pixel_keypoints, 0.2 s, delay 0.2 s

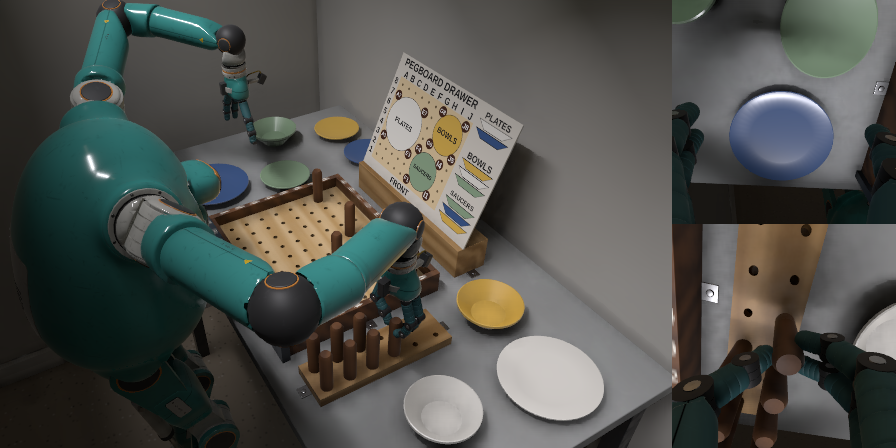R 109 184 1151, 1 79 62, 70 43 -56, 15, tips 0 -15 145, 12 17 146, -12 16 146. L -249 -258 1630, 2 78 62, 50 54 -68, 126, tips 0 75 145, 12 -74 147, -12 -74 147. Base. Camera 974, -2 -78 -62

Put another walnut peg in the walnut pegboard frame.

R556535494549604490557613498t500520491i500483493m500484494 L400290500
